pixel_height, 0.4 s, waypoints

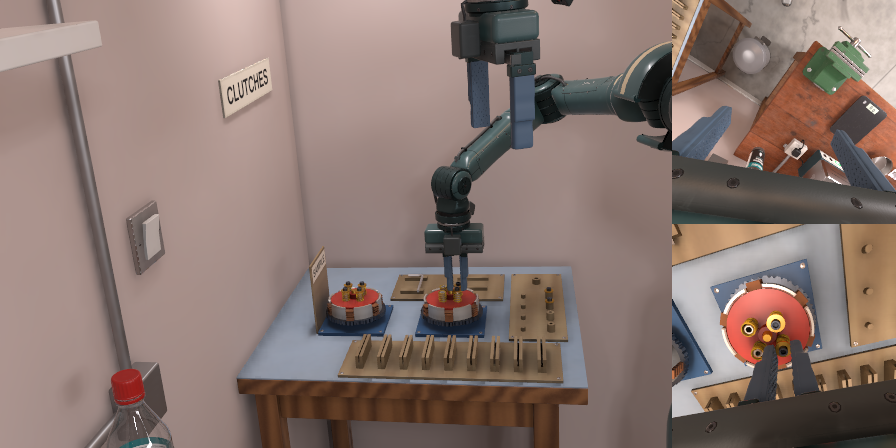R 182 636 1485, 1 100 0, 97 -1 -25, 16. L 158 186 850, 0 100 0, 18 0 -98, 110. Base. Camera 724, -3 31 95, 100 9 0

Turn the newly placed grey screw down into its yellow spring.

R456282088501390501500 L499125537
